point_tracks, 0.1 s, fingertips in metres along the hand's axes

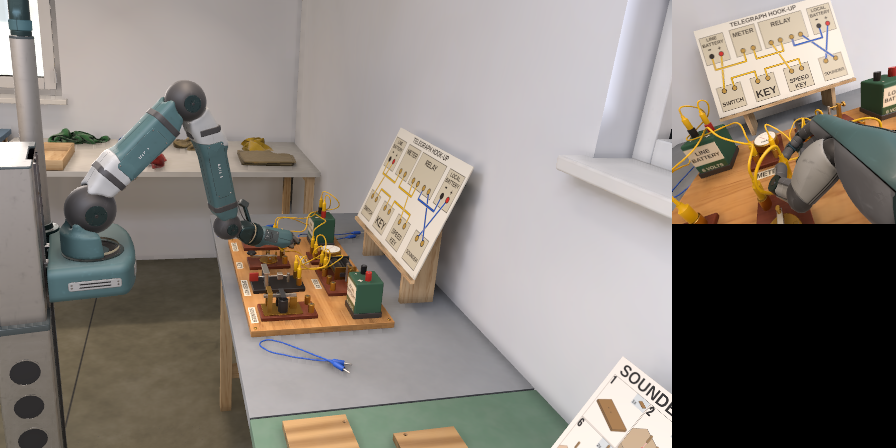R -147 57 1803, 17 25 95, 97 12 -20, 1, tips 18 35 106, 19 56 108, 6 45 63. Base. Camera 755, 7 -94 -33
0: (275.5, 232.4, 1.688)
1: (282.7, 241.5, 1.805)
2: (289.3, 242.4, 1.801)
3 thumb: (0.018, 0.035, 0.106)
4 index: (0.019, 0.056, 0.108)
5 middle: (0.006, 0.045, 0.063)
base: (0.000, 0.000, 0.000)

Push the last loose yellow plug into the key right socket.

0: (275.5, 234.2, 1.691)
1: (282.9, 243.1, 1.807)
2: (289.3, 243.9, 1.803)
3 thumb: (0.020, 0.042, 0.103)
4 index: (0.021, 0.049, 0.104)
